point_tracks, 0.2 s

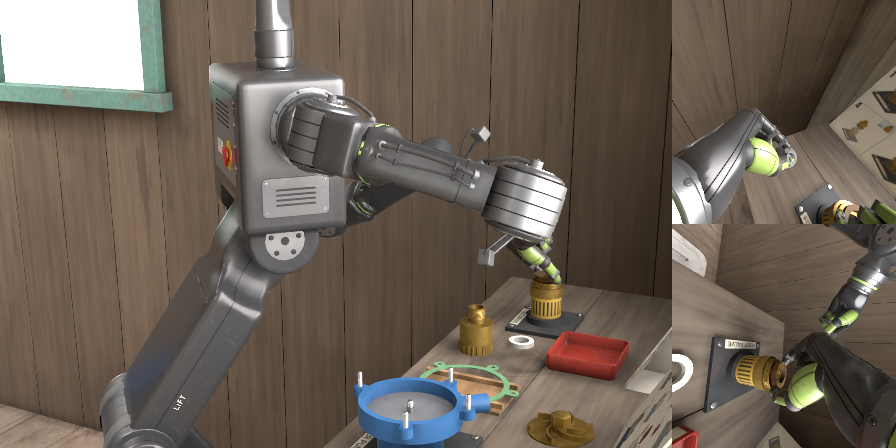R 369 86 1683, 60 67 43, -36 -25 90, 23, tips 15 20 124, 14 73 125, 6 44 69, -10 41 61, -21 40 55. L 371 -2 1813, 57 78 -26, -64 22 -73, 0, tips 15 -35 125, 16 -56 126, 6 -45 63, -10 -43 56, -22 -42 51. Base. Camera 641, -2 -96 -27
0: (509.3, 226.4, 1.632)
1: (551.9, 275.8, 1.664)
2: (538.2, 268.5, 1.703)
3: (0.015, 0.020, 0.124)
4: (0.014, 0.073, 0.125)
5: (0.006, 0.044, 0.069)
6: (-0.010, 0.041, 0.061)
7: (-0.021, 0.040, 0.055)
10: (491.7, 173.6, 1.845)
11: (528.0, 223.1, 1.805)
12: (533.3, 220.7, 1.820)
13: (0.015, -0.035, 0.125)
14: (0.016, -0.056, 0.126)
15: (0.006, -0.045, 0.063)
16: (-0.010, -0.043, 0.056)
17: (-0.022, -0.042, 0.051)
base: (0.000, 0.000, 0.000)

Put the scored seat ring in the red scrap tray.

0: (512.2, 217.6, 1.618)
1: (552.7, 266.2, 1.657)
2: (543.7, 261.5, 1.683)
3: (0.015, 0.024, 0.124)
4: (0.016, 0.067, 0.125)
6: (-0.010, 0.040, 0.062)
10: (491.6, 173.5, 1.844)
11: (528.0, 223.0, 1.805)
12: (533.2, 220.6, 1.820)
13: (0.016, -0.052, 0.120)
14: (0.019, -0.037, 0.119)
15: (0.006, -0.045, 0.064)
17: (-0.021, -0.042, 0.051)
